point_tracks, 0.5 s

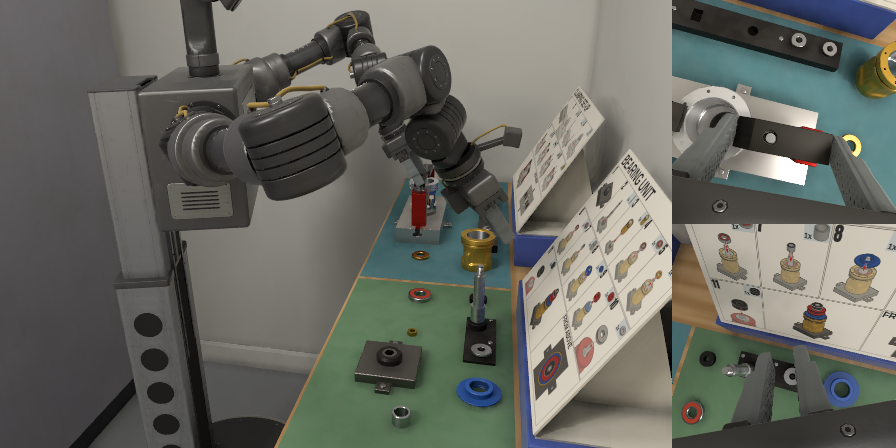R 259 11 918, 57 72 40, 19 36 -91, 19. L 211 -122 1469, 53 82 21, -22 37 -90, 80. Base. Camera 608, -4 -93 -37
0: (464.2, 172.1, 0.870)
1: (495.4, 225.4, 0.936)
2: (506.4, 234.7, 0.901)
10: (395.1, 133.3, 1.444)
11: (417.5, 180.4, 1.424)
12: (421.3, 168.5, 1.514)
base: (0.000, 0.000, 0.000)

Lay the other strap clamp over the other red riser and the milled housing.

0: (464.1, 172.2, 0.870)
1: (495.4, 225.6, 0.936)
2: (506.3, 234.8, 0.901)
10: (394.8, 137.4, 1.447)
11: (417.4, 183.8, 1.432)
12: (420.8, 172.9, 1.513)
